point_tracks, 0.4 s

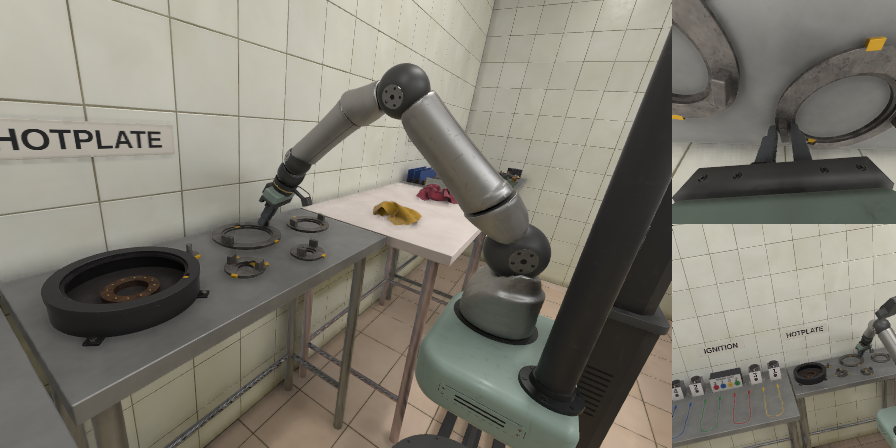R -221 -13 955, -52 73 43, -36 27 -89, 18. Base. Camera 1213, 10 -94 -33
0: (281.0, 188.6, 0.903)
1: (267.3, 217.3, 0.972)
2: (260.3, 220.5, 0.938)
base: (0.000, 0.000, 0.000)

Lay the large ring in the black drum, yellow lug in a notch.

0: (280.5, 191.2, 0.906)
1: (265.2, 220.4, 0.967)
2: (261.5, 222.1, 0.949)
